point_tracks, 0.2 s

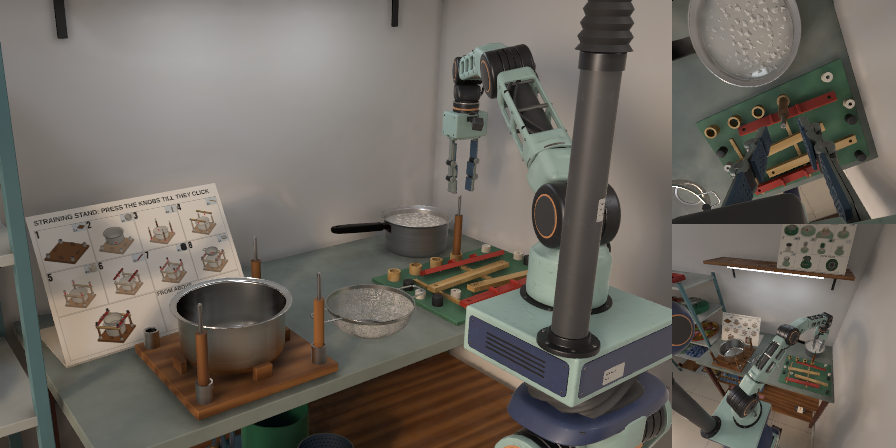R 317 -103 1824, -1 95 31, 90 -14 42, 41. Base. Camera 1551, 1 -95 -32
0: (463.2, 135.4, 1.787)
1: (450.4, 183.5, 1.812)
2: (470.1, 180.9, 1.837)
base: (0.000, 0.000, 0.000)

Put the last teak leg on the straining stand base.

0: (463.1, 135.3, 1.786)
1: (450.3, 183.5, 1.811)
2: (470.0, 180.8, 1.837)
